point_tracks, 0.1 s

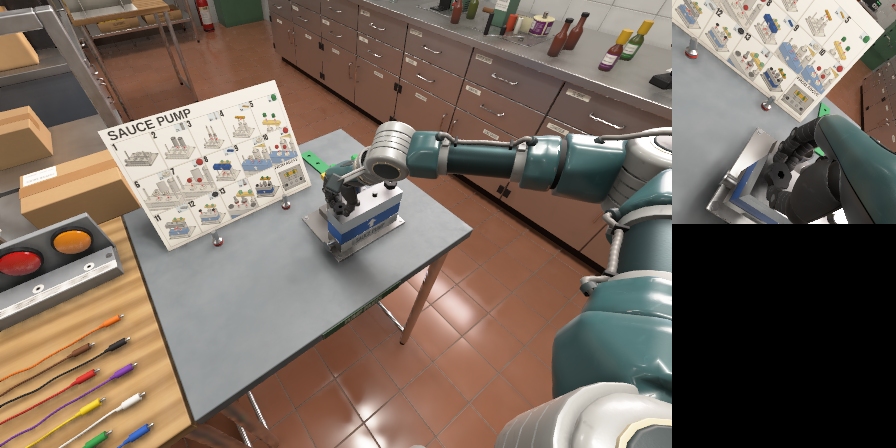R 11 -38 678, -1 67 75, -61 -59 52, 23, tips 15 28 124, 23 66 125, 6 66 125, -10 40 62, -21 40 56. Base. Head -23 49. Camera 1474, 0 -66 -75
0: (341.2, 161.2, 0.588)
1: (346.0, 211.1, 0.667)
2: (333.9, 200.2, 0.689)
3: (0.015, 0.028, 0.124)
4: (0.023, 0.066, 0.125)
5: (0.006, 0.066, 0.125)
6: (-0.010, 0.040, 0.062)
7: (-0.021, 0.040, 0.056)
base: (0.000, 0.000, 0.000)
head: (-0.401, 0.850)

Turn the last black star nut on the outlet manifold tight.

0: (341.3, 161.0, 0.589)
1: (341.8, 210.0, 0.669)
2: (338.4, 201.3, 0.688)
3: (0.017, 0.049, 0.117)
4: (0.022, 0.055, 0.122)
5: (0.005, 0.055, 0.121)
6: (-0.010, 0.040, 0.059)
7: (-0.021, 0.040, 0.054)
head: (-0.401, 0.849)
